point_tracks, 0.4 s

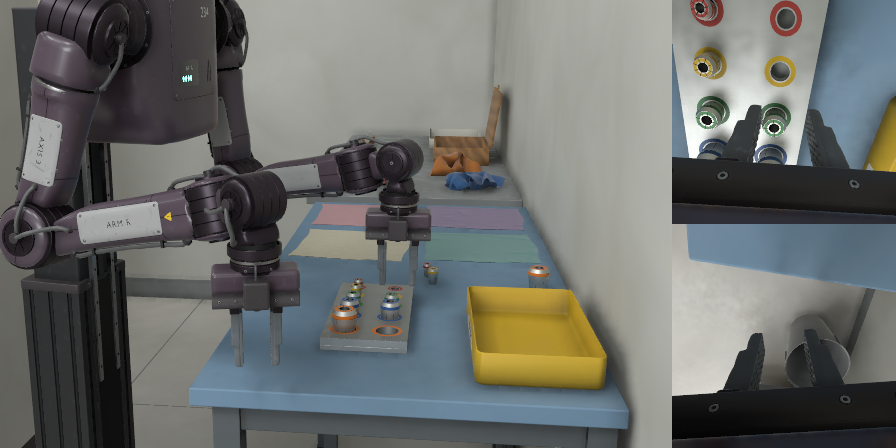R -103 172 1082, 0 97 24, 99 -3 12, 35. L 107 94 1447, 0 97 23, 100 3 -9, 40. Base. Camera 493, 0 -97 -23
0: (254.0, 266.3, 1.054)
1: (234.9, 355.2, 1.079)
2: (277.3, 353.1, 1.085)
10: (397.7, 209.8, 1.419)
11: (413.4, 277.3, 1.444)
12: (379.2, 276.2, 1.450)
base: (0.000, 0.000, 0.000)

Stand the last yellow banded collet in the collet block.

0: (254.4, 265.9, 1.054)
1: (235.3, 354.7, 1.080)
2: (277.7, 352.7, 1.086)
10: (415.2, 200.8, 1.495)
11: (429.8, 265.0, 1.521)
12: (397.3, 264.1, 1.526)
